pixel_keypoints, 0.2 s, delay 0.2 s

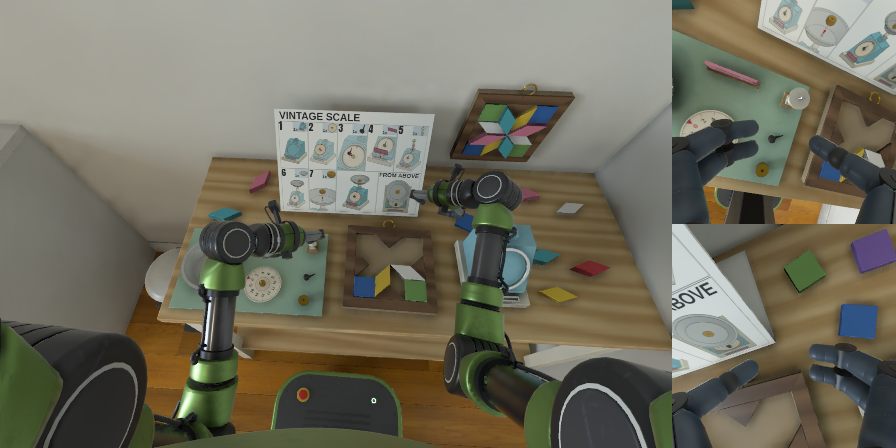R 269 -49 875, 2 16 99, 95 30 -7, 48, tips 0 -33 129, 12 32 131, -12 32 130. L -93 50 763, 13 17 98, 96 -25 -8, 48, tips 0 33 130, 12 -32 131, -12 -32 131. Base. Camera 1621, 0 -51 -86

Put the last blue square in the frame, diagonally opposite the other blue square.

R642439546613465536640480524t500500500i500500500m500500500 L446520500476523500447535500t500500500i500500500m500500500 B500500500
